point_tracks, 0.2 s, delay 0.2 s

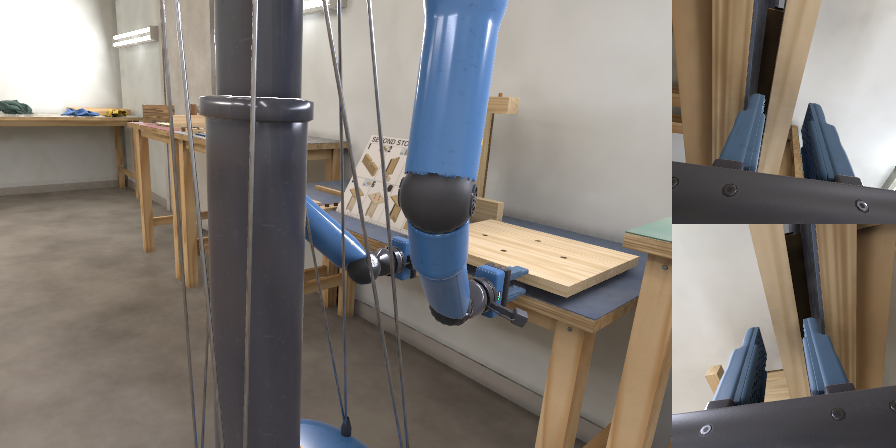R 383 119 1008, 79 -13 60, -4 97 25, 33. L 235 66 1189, 78 -13 61, 4 -97 -26, 34. Base. Camera 1089, 4 -97 -26
0: (483.0, 291.7, 0.935)
1: (518.9, 267.6, 1.001)
2: (515.4, 291.4, 1.015)
10: (395.5, 258.1, 1.116)
11: (430.5, 239.3, 1.183)
12: (428.7, 259.8, 1.196)
base: (0.000, 0.000, 0.000)

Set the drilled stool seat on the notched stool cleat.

0: (490.3, 291.0, 0.954)
1: (525.2, 266.2, 1.019)
2: (521.8, 289.4, 1.033)
10: (402.5, 257.4, 1.131)
11: (436.7, 238.4, 1.197)
12: (434.9, 258.7, 1.211)
